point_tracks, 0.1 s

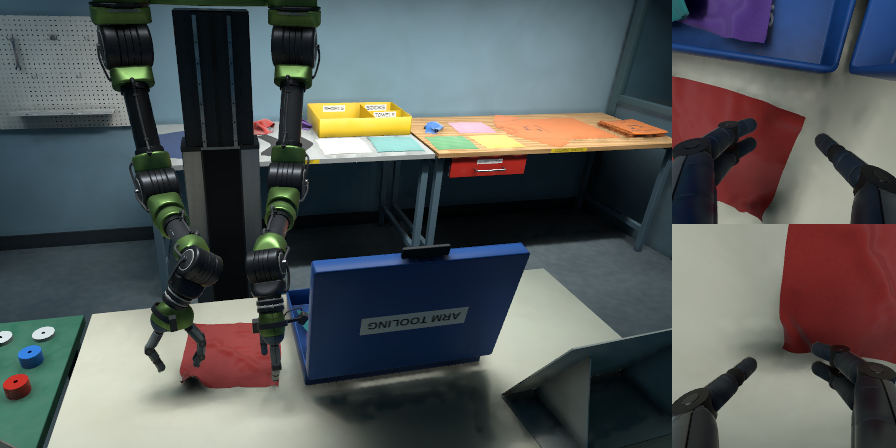R -357 312 1138, 2 95 31, 94 -13 31, 59, tips 0 -38 145, 12 38 147, -12 37 147. L -148 317 1163, -6 85 53, 27 53 -81, 63, tips 0 43 145, 12 -38 147, -12 -37 147. Base. Camera 864, 3 -90 -44
0: (171.1, 313.4, 1.101)
1: (159.5, 364.4, 1.126)
2: (195.6, 357.0, 1.150)
3: (0.000, -0.038, 0.145)
4: (0.012, 0.038, 0.147)
5: (-0.012, 0.037, 0.147)
10: (270.7, 321.5, 1.099)
11: (274.1, 373.6, 1.129)
12: (268.1, 346.9, 1.196)
13: (0.000, 0.043, 0.145)
14: (0.012, -0.038, 0.147)
15: (-0.012, -0.037, 0.147)
base: (0.000, 0.000, 0.000)

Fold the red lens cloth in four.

0: (169.6, 302.9, 1.097)
1: (158.9, 355.5, 1.118)
2: (194.3, 344.9, 1.155)
3: (0.000, -0.039, 0.145)
5: (-0.012, 0.038, 0.146)
10: (268.9, 308.8, 1.102)
11: (272.4, 361.6, 1.129)
12: (266.8, 337.3, 1.195)
13: (0.000, 0.039, 0.145)
